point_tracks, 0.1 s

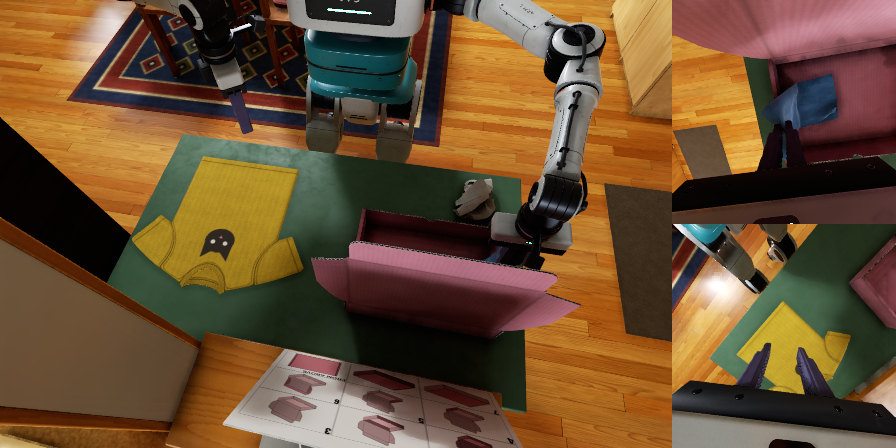R -208 -235 865, 5 49 87, 38 80 -47, 48. L 359 86 823, 7 49 87, -97 -15 17, 7. Base. Camera 903, -5 -49 -87
0: (226.2, 73.3, 0.760)
1: (238.0, 107.5, 0.881)
2: (246.1, 128.0, 0.849)
10: (523.4, 237.9, 0.719)
11: (497.1, 262.6, 0.826)
12: (510.5, 264.7, 0.821)
base: (0.000, 0.000, 0.000)

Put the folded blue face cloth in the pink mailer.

0: (226.1, 73.4, 0.760)
1: (238.0, 107.5, 0.881)
2: (246.0, 128.1, 0.849)
10: (510.0, 239.2, 0.725)
11: (489.2, 264.5, 0.831)
12: (503.0, 266.1, 0.825)
